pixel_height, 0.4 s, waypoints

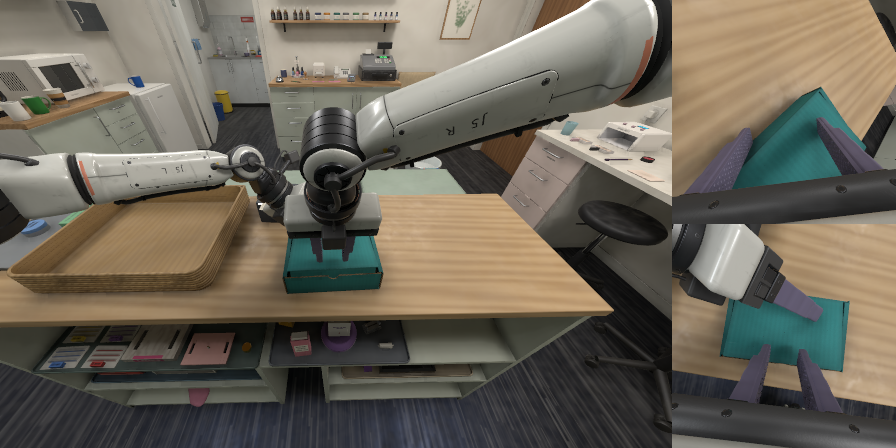R -7 336 293, -2 95 32, 100 0 5, 39. L -9 391 391, 61 79 6, 73 -53 -43, 93. Base. Head 0 41. Camera 446, 0 66 75, 100 0 0

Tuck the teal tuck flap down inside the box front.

R331254088503500500500 L329236059500500501499 B500500500 E500500
